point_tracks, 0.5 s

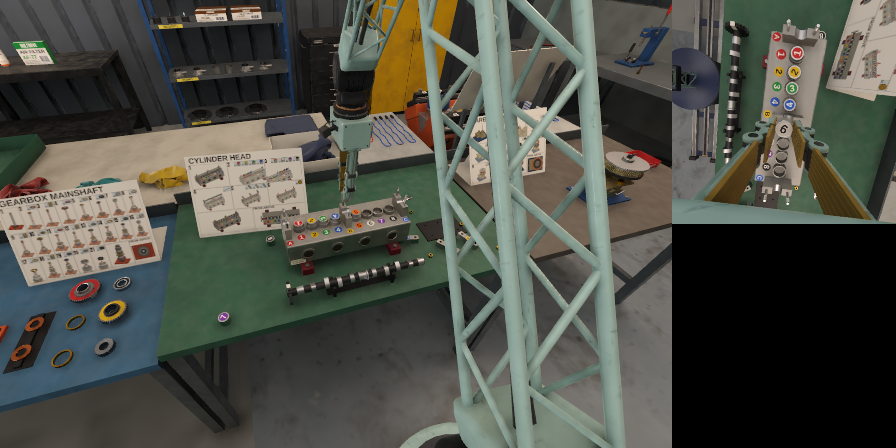R 33 -112 935, -2 74 68, -28 -65 70, 30. Base. Head -16 43. Camera 1621, 0 -73 -68
0: (347.3, 153.1, 0.854)
1: (348.0, 192.0, 0.918)
2: (343.1, 182.9, 0.953)
base: (0.000, 0.000, 0.000)
head: (-0.279, 0.753)

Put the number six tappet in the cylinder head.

0: (370.2, 164.1, 0.914)
1: (369.4, 198.8, 0.982)
2: (365.1, 191.7, 1.011)
